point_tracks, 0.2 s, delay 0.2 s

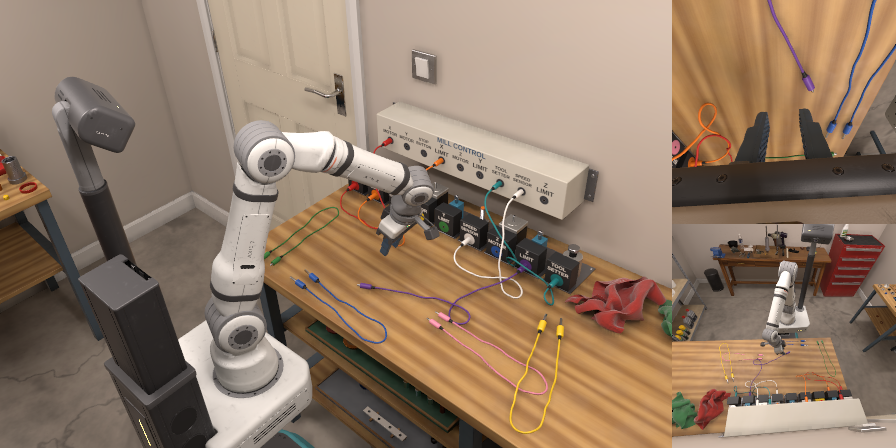R 133 55 1560, -18 62 76, -67 49 -56, 30. Base. Camera 1110, -9 -80 -59
0: (401.7, 214.4, 1.469)
1: (395.1, 240.0, 1.574)
2: (382.4, 250.3, 1.546)
base: (0.000, 0.000, 0.000)

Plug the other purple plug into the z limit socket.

0: (381.2, 235.1, 1.519)
1: (370.4, 260.7, 1.619)
2: (363.0, 272.9, 1.583)
